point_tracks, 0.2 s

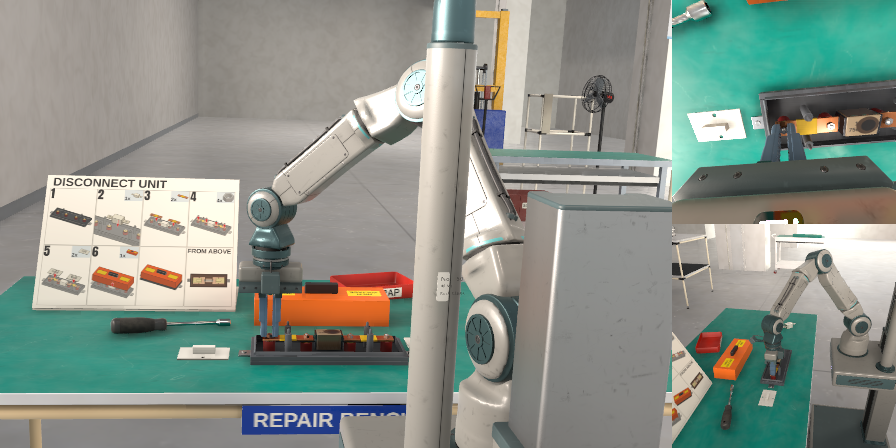R -120 190 1354, -3 98 18, 100 2 9, 9. Base. Camera 1339, 4 -98 -18
0: (269.9, 263.4, 1.332)
1: (260.5, 328.2, 1.352)
2: (276.7, 328.3, 1.355)
base: (0.000, 0.000, 0.000)

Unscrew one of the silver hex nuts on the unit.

0: (270.0, 263.1, 1.332)
1: (263.0, 327.8, 1.353)
2: (274.1, 327.9, 1.354)
